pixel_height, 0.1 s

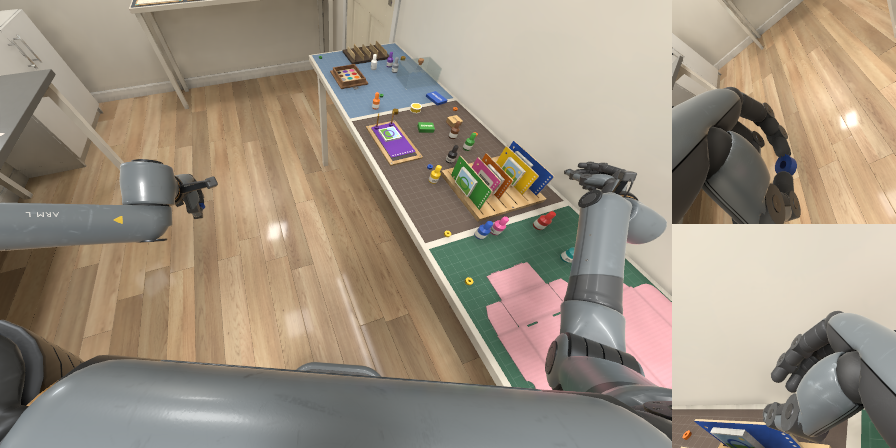R 650 484 499, -26 41 87, 95 -7 31, 21, tips 17 28 124, 25 65 125, 6 66 125, -13 40 66. L -345 509 393, 0 100 -1, 44 -1 -90, 5, tips 16 -31 107, 25 -60 109, 6 -45 65, -13 -42 58. Base. Head 4 56. Camera 641, 0 83 56, 100 0 0

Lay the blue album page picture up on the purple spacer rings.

R572174140500500500499t500500500i500500500r500500500 L199207131500500500495t501496499i500504498m500500500r500500500 B500500500
